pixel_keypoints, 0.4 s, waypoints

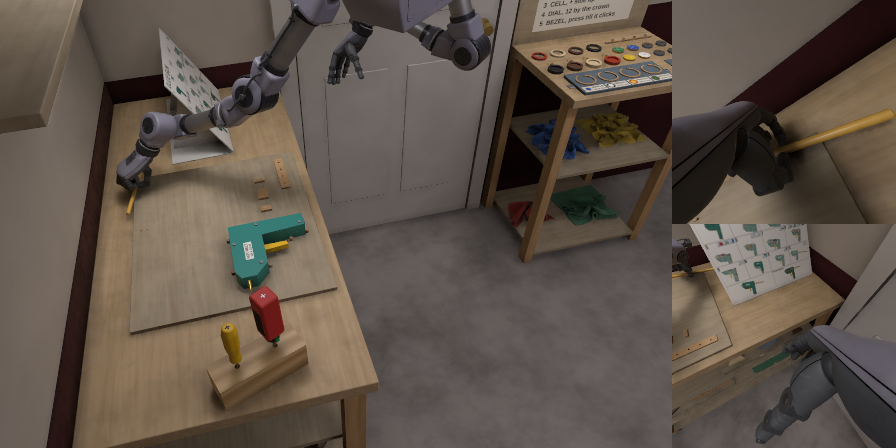R 31 -452 1657, 6 99 14, -75 -5 66, 96, tips 15 -12 123, 26 105 124, 5 106 125, -16 106 122, -40 102 103. L -579 -104 1572, 4 73 68, 94 -26 23, 0, tips 16 -40 108, 22 -62 109, 5 -44 66, -12 -41 59, -27 -39 53. Base. Camera 1846, -4 -73 -68

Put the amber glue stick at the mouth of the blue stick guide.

R507221500 L289389493305438493298441493t500498499i500503499m500500500r500500500l500500500 B500500500
